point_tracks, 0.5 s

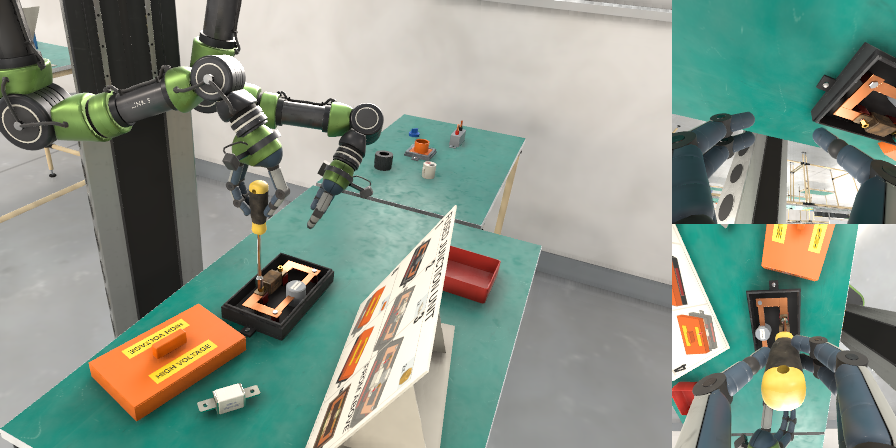R -141 -31 973, -6 87 49, -92 -23 31, 22, tips 0 -21 145, 12 16 146, -12 20 145. L -49 -17 1211, -45 74 50, -18 48 -86, 60, tips 0 39 137, 12 -38 139, -12 -38 139. Base. Camera 685, 6 -87 -49
0: (256.2, 143.7, 0.914)
1: (267.4, 208.6, 0.966)
2: (247.1, 203.5, 0.979)
3: (0.000, -0.021, 0.145)
4: (0.012, 0.016, 0.146)
5: (-0.012, 0.020, 0.145)
10: (337.6, 174.0, 1.150)
11: (309.7, 224.1, 1.176)
12: (317.2, 207.6, 1.245)
13: (0.000, 0.039, 0.137)
14: (0.012, -0.038, 0.139)
15: (-0.012, -0.038, 0.139)
base: (0.000, 0.000, 0.000)

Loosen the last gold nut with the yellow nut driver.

0: (255.8, 140.2, 0.914)
1: (256.1, 206.2, 0.960)
2: (256.1, 199.3, 0.984)
3: (0.000, 0.005, 0.134)
4: (0.012, -0.006, 0.136)
5: (-0.012, -0.005, 0.134)
10: (337.6, 173.9, 1.150)
11: (309.7, 223.9, 1.176)
12: (317.1, 207.5, 1.245)
